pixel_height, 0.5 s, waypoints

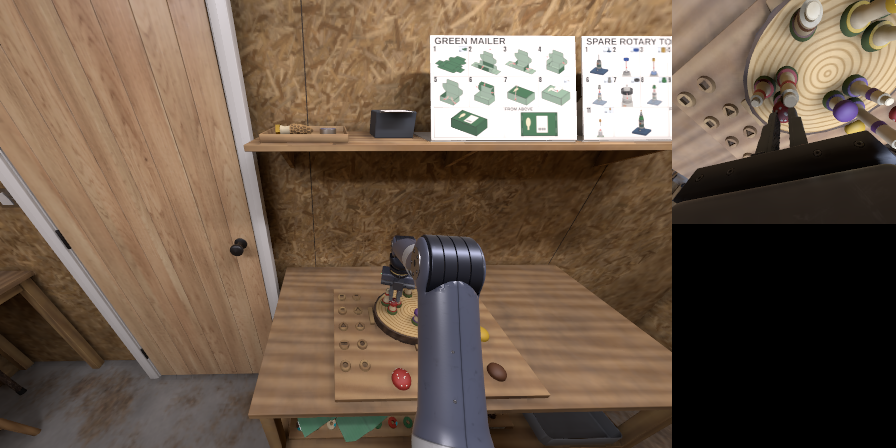R 213 633 580, 0 100 -1, 97 0 -24, 14. Base. Camera 760, 0 49 87, 100 0 0

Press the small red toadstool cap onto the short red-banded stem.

R393300110500500500500 B500500500
